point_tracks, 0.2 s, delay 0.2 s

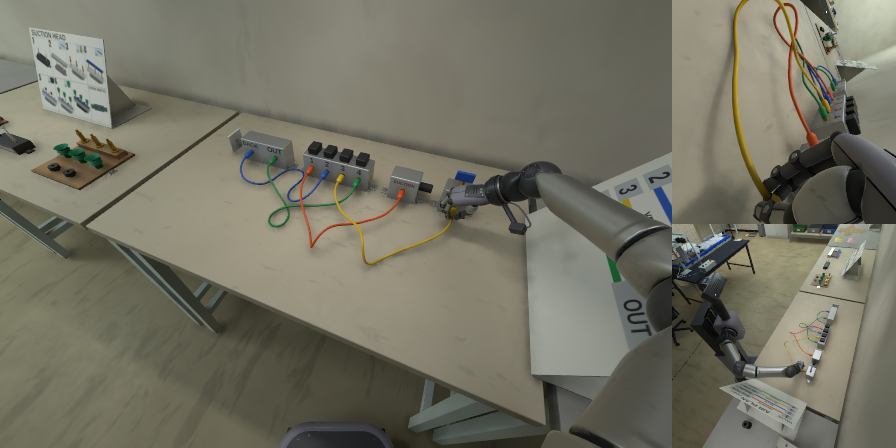R 294 -23 671, 3 45 89, -94 -30 18, 8, tips 13 26 105, 19 44 105, 5 48 106, -9 35 50. Base. Head 0 49. Camera 1386, 0 -66 -75
0: (471.4, 187.1, 0.564)
1: (456.4, 215.5, 0.669)
2: (445.3, 212.3, 0.673)
3: (0.013, 0.026, 0.105)
4: (0.019, 0.044, 0.105)
5: (0.005, 0.048, 0.106)
6: (-0.009, 0.035, 0.050)
base: (0.000, 0.000, 0.000)
head: (0.002, 0.850)

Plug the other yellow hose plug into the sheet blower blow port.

0: (471.8, 185.3, 0.568)
1: (455.3, 213.5, 0.673)
2: (447.3, 211.2, 0.677)
3: (0.013, 0.035, 0.103)
4: (0.019, 0.042, 0.104)
5: (0.005, 0.042, 0.104)
head: (0.003, 0.850)
